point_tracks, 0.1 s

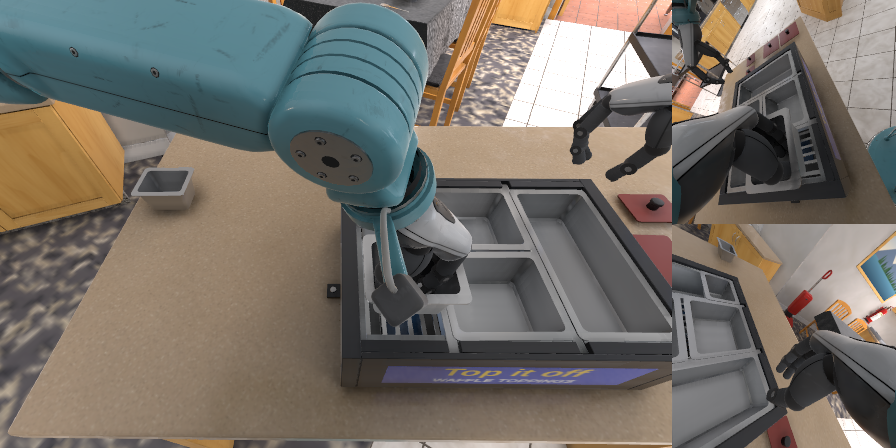R 350 -82 425, 0 64 77, -58 -63 52, 27, tips 15 26 125, 21 68 125, 4 67 125. L 66 70 332, -21 69 69, -89 16 -42, 17, tips 15 -31 124, 21 -64 125, 4 -63 125. Base. Head 0 50. Camera 460, 0 -64 -77
0: (670.9, 70.6, 0.333)
1: (616.4, 170.8, 0.413)
2: (581.1, 152.4, 0.438)
3: (0.015, 0.026, 0.125)
4: (0.021, 0.068, 0.125)
5: (0.004, 0.067, 0.125)
10: (452.2, 205.9, 0.249)
11: (383.9, 294.4, 0.324)
12: (412.9, 285.7, 0.340)
13: (0.015, -0.031, 0.124)
14: (0.021, -0.064, 0.125)
15: (0.004, -0.063, 0.125)
base: (0.000, 0.000, 0.000)
head: (0.002, 0.874)

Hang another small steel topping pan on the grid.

0: (670.8, 70.2, 0.333)
1: (616.2, 170.6, 0.413)
2: (581.0, 152.1, 0.437)
3: (0.015, 0.026, 0.124)
5: (0.005, 0.068, 0.125)
10: (449.4, 220.1, 0.259)
11: (375.4, 305.8, 0.330)
12: (420.5, 291.5, 0.355)
13: (0.016, -0.014, 0.126)
15: (0.003, -0.074, 0.126)
head: (0.004, 0.873)
